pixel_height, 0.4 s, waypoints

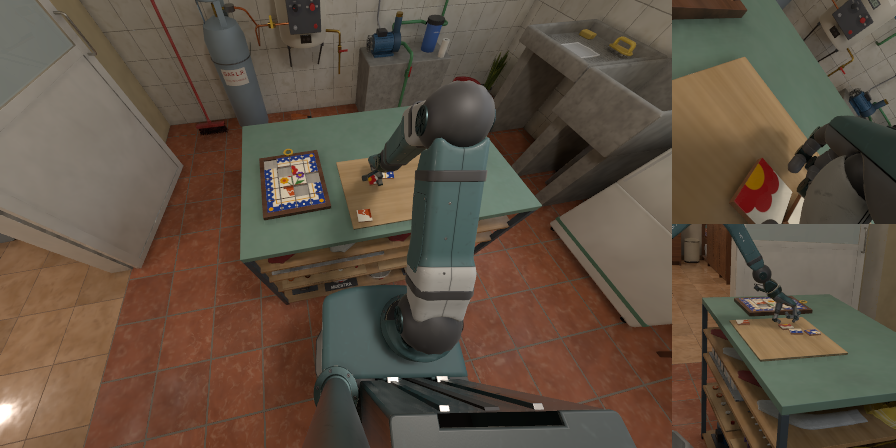R 161 694 624, 16 99 3, -22 0 97, 33, tips 15 14 109, 16 80 110, 7 44 74. Base. Camera 723, 0 87 50, 100 0 0

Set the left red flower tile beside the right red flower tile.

R374179010500500500499t500500500i500500500m500500500 B500500500
